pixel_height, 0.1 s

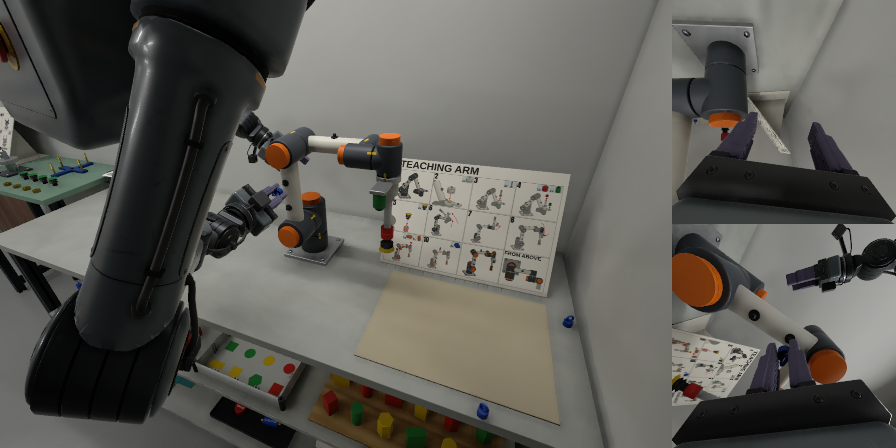R -153 327 709, 41 4 91, -64 -70 32, 17. L -132 367 982, 75 65 -13, 39 -27 88, 72. Base. Camera 585, -2 51 86, 100 5 0

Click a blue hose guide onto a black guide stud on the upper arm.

R277188263504500499483 L298167218 B500500500
